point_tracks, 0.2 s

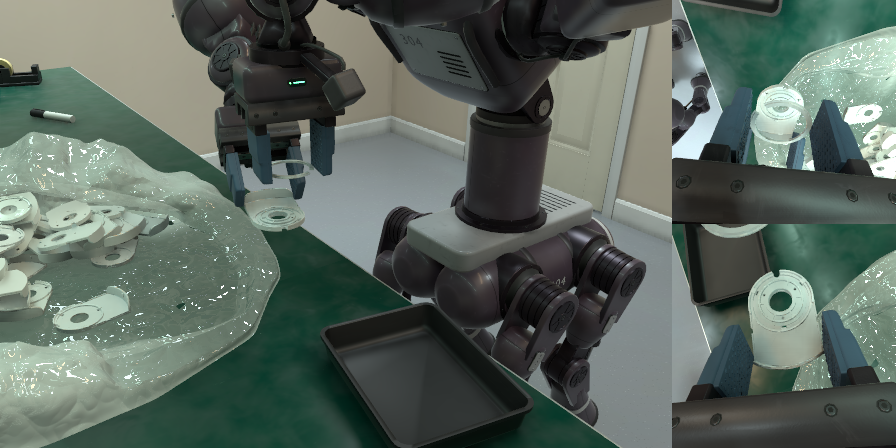R -79 -44 741, 23 88 -42, -96 13 -25, 59. L -44 -61 636, 1 90 43, -93 17 -32, 51. Camera 1188, -1 -90 -43
0: (249.3, 103.7, 0.791)
1: (300.4, 181.8, 0.751)
2: (233.7, 189.8, 0.731)
10: (285.4, 38.9, 0.585)
11: (256.9, 166.7, 0.625)
12: (324.1, 157.1, 0.648)

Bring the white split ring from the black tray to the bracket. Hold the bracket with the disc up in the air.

0: (250.4, 104.4, 0.792)
1: (298.6, 182.5, 0.751)
2: (240.7, 190.0, 0.733)
10: (281.6, 34.0, 0.591)
11: (258.8, 159.9, 0.634)
12: (315.5, 152.1, 0.653)
